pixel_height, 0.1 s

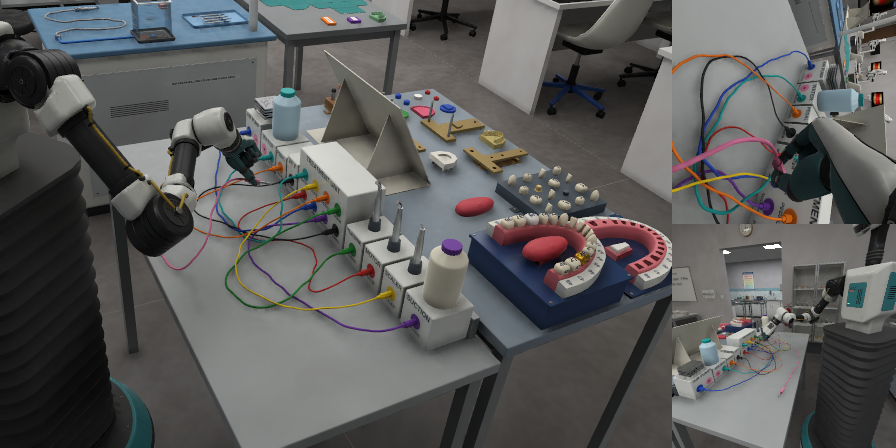R -127 871 1431, 56 83 -2, -19 15 97, 1, tips 16 36 124, 16 60 126, 6 45 62, -10 43 56, -22 42 51. Base. Camera 1022, 5 57 82, 100 -9 0

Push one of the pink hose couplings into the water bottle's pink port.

R252178152500500500499t502511496i502489496m500500500r500500500l501500500 B530539524
